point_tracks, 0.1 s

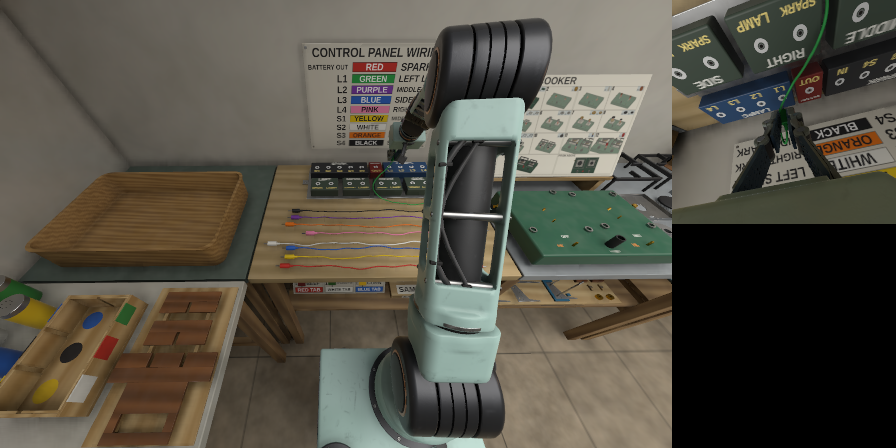R 214 -253 832, 0 9 100, -100 0 0, 12. Base. Camera 565, 0 -65 -76
0: (402.3, 140.0, 0.713)
1: (396.9, 154.9, 0.832)
2: (388.4, 154.9, 0.832)
base: (0.000, 0.000, 0.000)

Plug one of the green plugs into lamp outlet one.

0: (402.0, 140.6, 0.714)
1: (395.1, 155.4, 0.833)
2: (389.7, 155.4, 0.833)
